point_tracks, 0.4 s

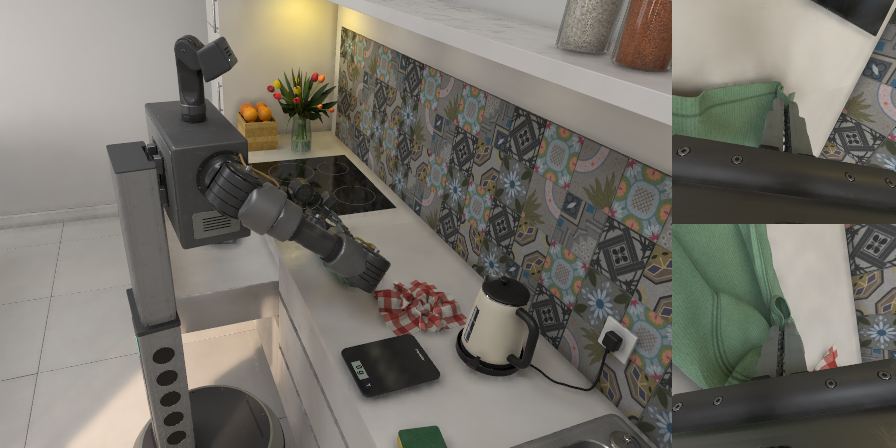R 55 91 1651, 63 37 69, 67 -70 -23, 4. L 5 -11 1882, 62 52 58, 70 -70 -12, 4. Base. Camera 1323, 6 -87 -50
0: (328.7, 237.8, 1.569)
1: (349.1, 253.0, 1.654)
2: (354.1, 248.0, 1.648)
10: (315.9, 202.7, 1.812)
11: (338.6, 217.8, 1.881)
12: (334.1, 222.2, 1.884)
base: (0.000, 0.000, 0.000)

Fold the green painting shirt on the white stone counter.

0: (320.5, 243.9, 1.573)
1: (343.2, 257.8, 1.655)
2: (347.4, 253.0, 1.649)
10: (312.3, 206.8, 1.815)
11: (336.5, 219.8, 1.882)
12: (332.7, 224.1, 1.886)
base: (0.000, 0.000, 0.001)
